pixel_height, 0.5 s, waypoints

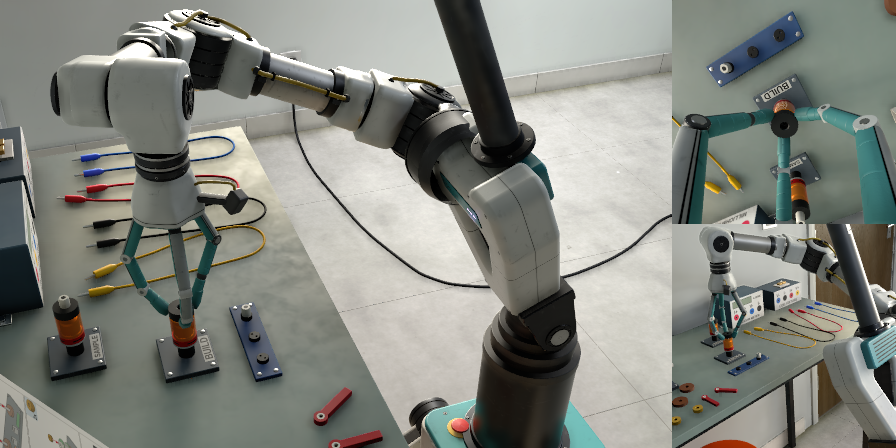R -189 684 791, -1 100 0, -65 -1 -76, 26, tips 0 -19 199, 17 10 199, -17 10 199. Camera 766, 0 57 82, 100 0 0

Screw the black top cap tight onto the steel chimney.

R180307083499636499485t500511497i486493495m513492495
